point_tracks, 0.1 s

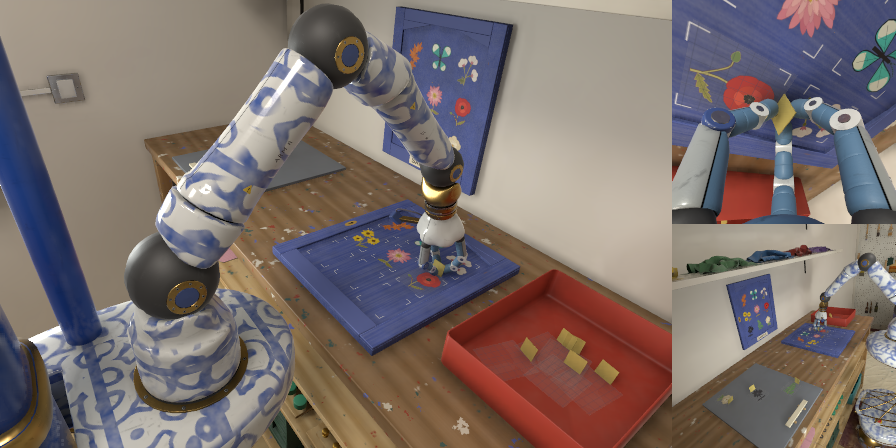R 219 88 923, 14 76 64, 80 -47 39, 14, tips 0 -15 147, 13 8 147, -13 7 147. Base. Camera 593, 3 -85 -53
0: (439.4, 221.6, 0.846)
1: (432.8, 268.8, 0.916)
2: (444.0, 260.8, 0.929)
3: (0.000, -0.015, 0.147)
4: (0.013, 0.008, 0.147)
5: (-0.013, 0.007, 0.147)
base: (0.000, 0.000, 0.000)

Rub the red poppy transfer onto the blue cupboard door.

0: (440.9, 213.6, 0.837)
1: (434.0, 262.0, 0.906)
2: (445.6, 253.8, 0.920)
